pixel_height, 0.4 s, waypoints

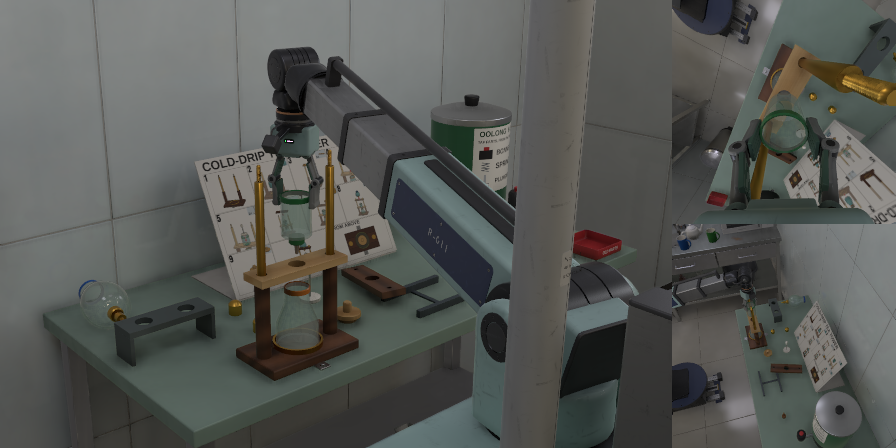R -70 490 1527, 0 100 0, -94 0 34, 55. Base. Camera 791, 0 33 94, 100 0 0

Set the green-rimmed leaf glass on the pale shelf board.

R295208281500500500490
